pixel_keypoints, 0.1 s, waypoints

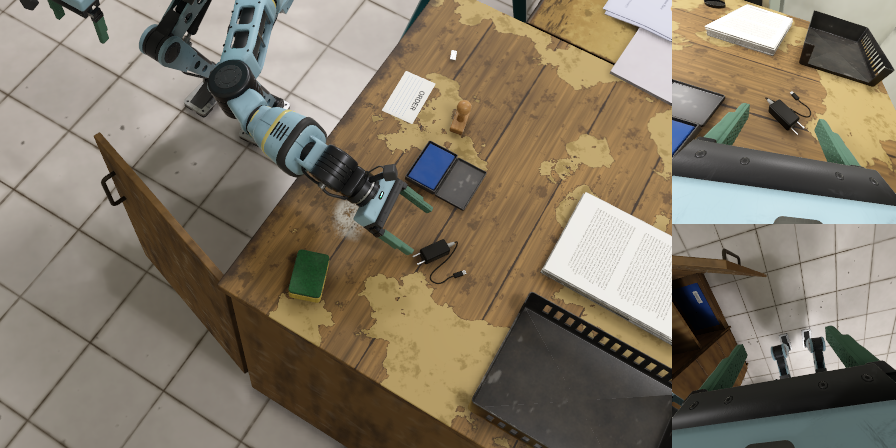R -545 -426 1685, -3 45 89, -85 -48 21, 110. L 160 8 1570, 78 55 29, -42 81 -41, 92. Camera 2216, 3 -45 -89

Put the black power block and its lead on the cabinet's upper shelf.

R231145500 L548472510583557509604489508
